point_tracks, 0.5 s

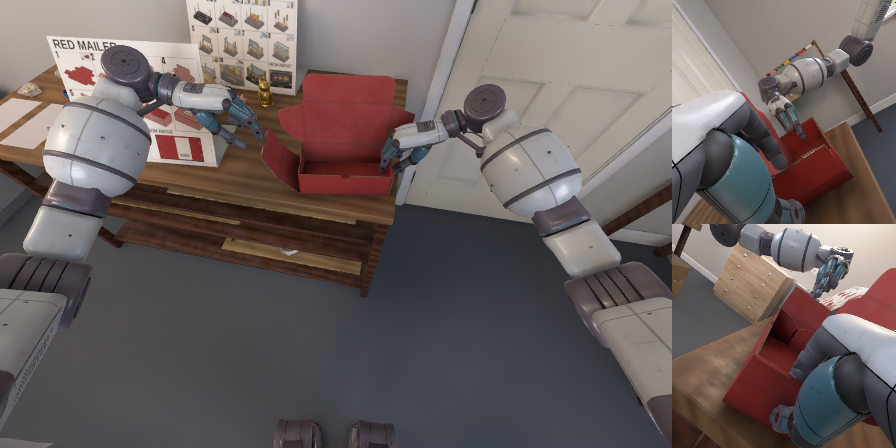R 145 -151 719, -37 50 79, -93 -19 -31, 0, tips 22 47 151, 24 71 154, 9 57 78. L -215 -212 646, 50 48 72, -86 23 45, 23, tips 21 -28 154, 22 -88 155, 9 -54 93. Base. Camera 1344, 0 -54 -84
0: (414.4, 134.4, 0.625)
1: (391.1, 168.8, 0.723)
2: (384.7, 166.9, 0.716)
3: (0.022, 0.047, 0.151)
4: (0.024, 0.071, 0.154)
5: (0.009, 0.057, 0.078)
10: (205.7, 96.4, 0.559)
11: (241.3, 140.1, 0.655)
12: (253.9, 133.4, 0.636)
13: (0.021, -0.028, 0.154)
14: (0.022, -0.088, 0.155)
15: (0.009, -0.054, 0.093)
base: (0.000, 0.000, 0.000)

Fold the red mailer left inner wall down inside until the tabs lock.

0: (413.5, 135.7, 0.630)
1: (390.4, 170.0, 0.727)
2: (384.1, 168.1, 0.721)
3: (0.025, 0.068, 0.143)
4: (0.028, 0.049, 0.145)
5: (0.009, 0.056, 0.079)
10: (206.5, 111.3, 0.588)
11: (240.6, 151.0, 0.684)
12: (252.5, 144.9, 0.665)
15: (0.008, -0.054, 0.093)
